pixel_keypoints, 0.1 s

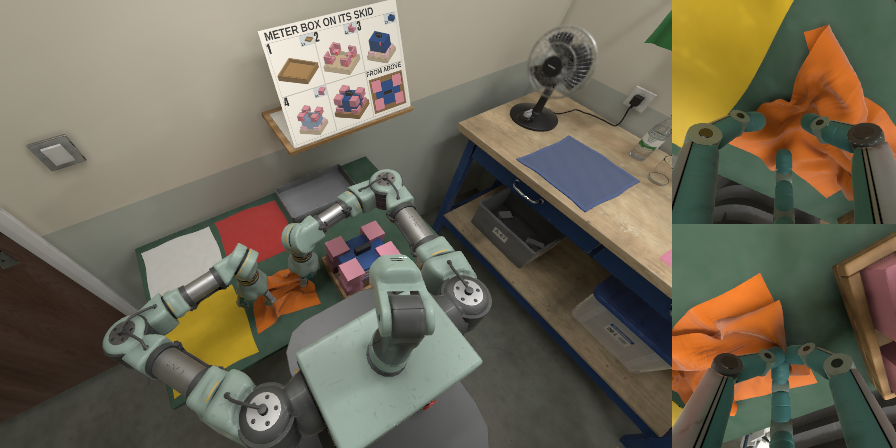R -99 177 1044, 0 59 81, 86 41 -29, 0, tips 0 -7 145, 8 4 145, -7 0 144. L -242 235 998, 0 59 81, -10 -81 58, 41, tips 0 27 146, 25 -15 147, -25 -15 147. Base. Camera 993, 0 -59 -81

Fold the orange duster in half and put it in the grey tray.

R466551500464573503475583496t500522485i471484475m528489477 L415583503422598498423619506t500492497i490506496m510506496 B500500500
